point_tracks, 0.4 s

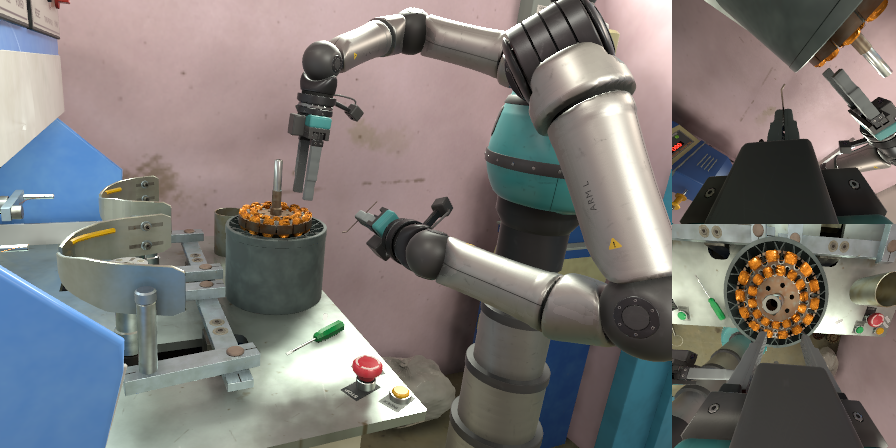R -61 -64 899, -16 95 26, -37 -30 88, 50. L 50 -10 878, -36 -23 91, -61 -68 -41, 1. Camera 1218, 8 -96 -29
0: (311.9, 123.6, 0.869)
1: (308.2, 193.3, 0.868)
2: (296.6, 184.3, 0.930)
10: (393.6, 234.0, 0.769)
11: (359.2, 213.6, 0.874)
12: (366.0, 221.6, 0.882)

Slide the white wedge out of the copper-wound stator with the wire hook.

0: (312.0, 123.6, 0.869)
1: (308.3, 193.3, 0.868)
2: (296.7, 184.4, 0.930)
10: (394.5, 230.4, 0.791)
11: (360.1, 206.8, 0.892)
12: (366.4, 213.8, 0.901)
